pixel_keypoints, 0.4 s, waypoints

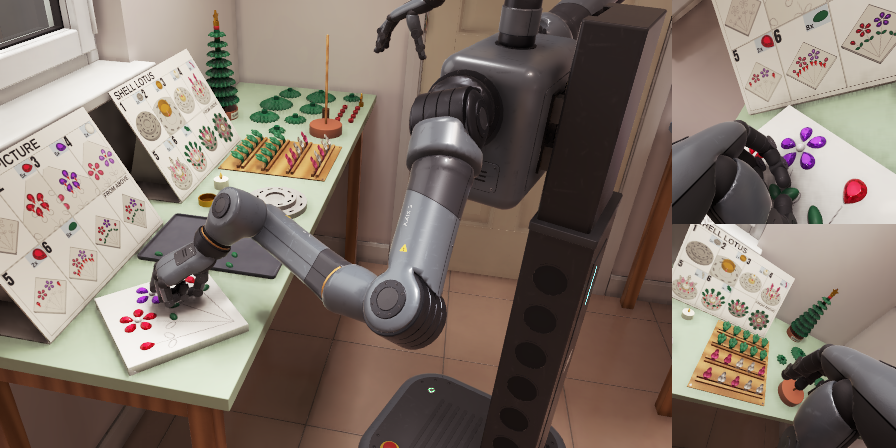R 159 -427 1453, -3 87 50, -83 -30 47, 96, tips 17 -13 122, 29 106 123, 6 107 125, -18 107 121. L -287 137 1082, -9 79 61, 93 -15 33, 0, tips 17 -34 107, 25 -56 108, 6 -44 71, -13 -41 63. Camera 1455, 3 -86 -50

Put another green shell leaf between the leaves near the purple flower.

R567164500584246500543235500t500500500 L339541501349613501338616501t500499499i500500499m500500500r500500500
